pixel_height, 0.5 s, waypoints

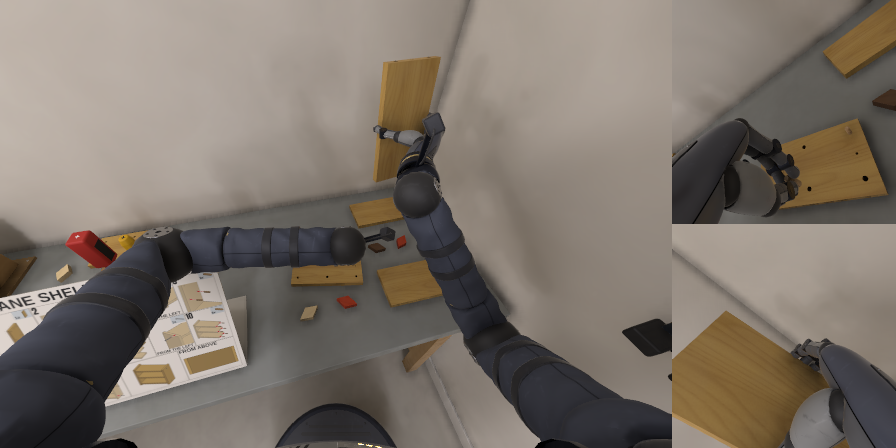R 142 234 516, -42 0 91, 91 0 42, 96, tips 14 -11 121, 21 119 116, 3 119 116, -13 119 115, -28 112 97. L -2 548 375, 0 100 0, 34 0 -94, 0, tips 15 -40 124, 24 -54 125, 6 -53 125, -10 -41 63, -22 -39 58. Base. Head 0 47. Camera 673, 0 73 68, 100 0 0

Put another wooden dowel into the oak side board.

R401122440500500500500t503525503i500488505m500495501r501493503l500500500 L356269057501500500501t500498500i499501499m500501500r500500500l500500501 B500500500 E499500
